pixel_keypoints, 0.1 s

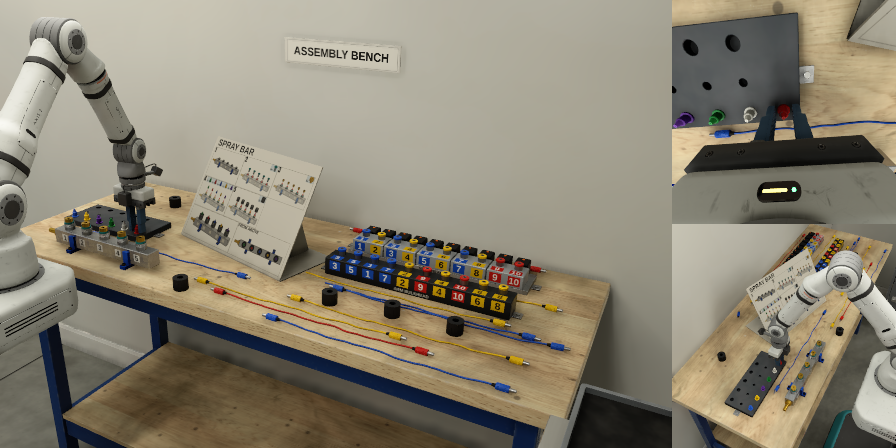R -558 9 1837, -2 93 37, 88 19 -44, 23. Base. Camera 741, 1 -93 -38

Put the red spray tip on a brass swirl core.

R298443500298502498306505502 B500500500
